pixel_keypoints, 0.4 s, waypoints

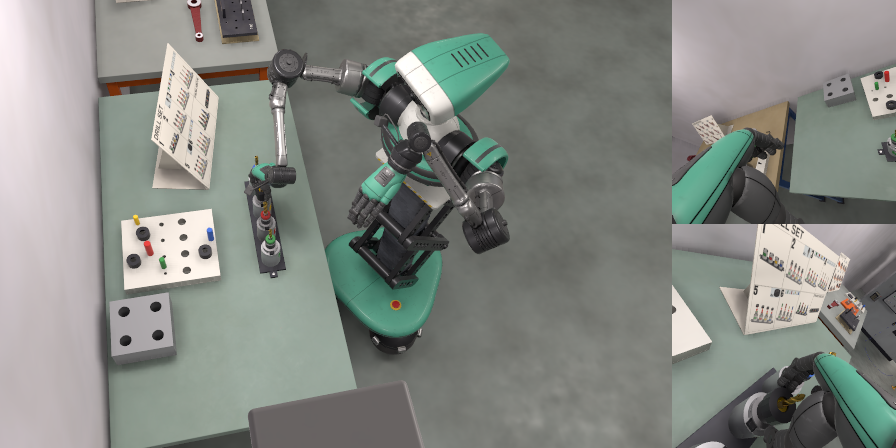R -238 -109 2035, -8 52 85, -54 -74 40, 51, tips 15 14 124, 24 80 125, 6 80 125, -10 40 66, -21 39 60. L 83 -48 1559, -8 52 85, 74 -54 40, 96, tips 15 12 123, 21 -106 124, 4 -106 125, -13 -107 122, -28 -104 102. Base. Camera 1834, 8 -52 -85

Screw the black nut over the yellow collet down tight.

R424415500435450507416446493t500500500i500500500m500500500r500500499l500500500 L539427500 B500500500
